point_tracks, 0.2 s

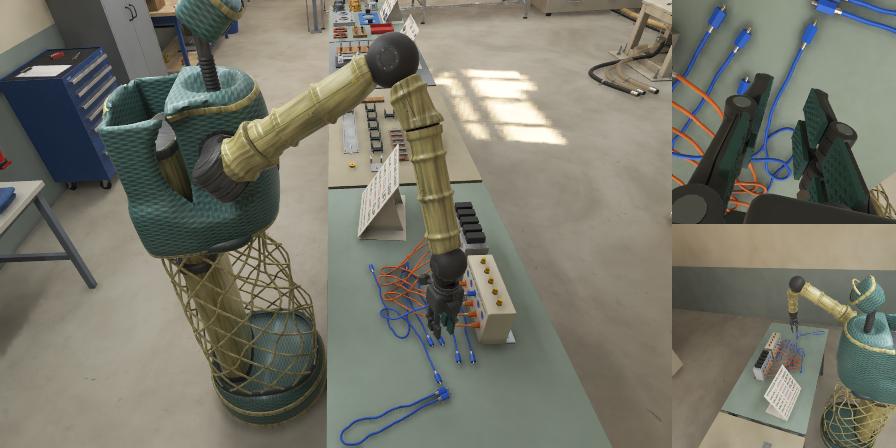R 286 277 1145, 7 80 60, -94 26 -24, 29. Base. Camera 1141, -5 -76 -65
0: (443.7, 294.1, 1.073)
1: (447.8, 322.0, 1.151)
2: (432.1, 327.7, 1.139)
base: (0.000, 0.000, 0.000)

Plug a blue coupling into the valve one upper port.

0: (439.5, 305.4, 1.058)
1: (443.8, 334.4, 1.133)
2: (426.5, 337.6, 1.127)
